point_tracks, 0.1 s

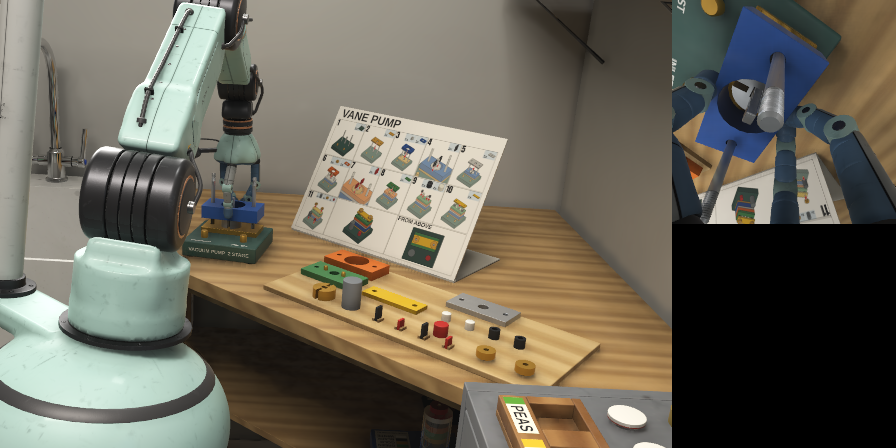R -205 -43 1633, -5 95 30, 16 -29 94, 34, tips 0 -63 146, 2 5 145, -4 5 146. Base. Camera 558, 7 -95 -31
0: (236.6, 145.6, 1.597)
1: (232.5, 205.9, 1.608)
2: (239.7, 199.0, 1.658)
3: (0.000, -0.063, 0.146)
4: (0.002, 0.005, 0.145)
5: (-0.004, 0.005, 0.146)
base: (0.000, 0.000, 0.000)

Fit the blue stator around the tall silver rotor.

0: (236.5, 153.9, 1.601)
1: (231.6, 214.6, 1.607)
2: (240.1, 206.4, 1.667)
3: (0.000, -0.026, 0.142)
4: (-0.027, -0.016, 0.114)
5: (0.028, -0.016, 0.113)
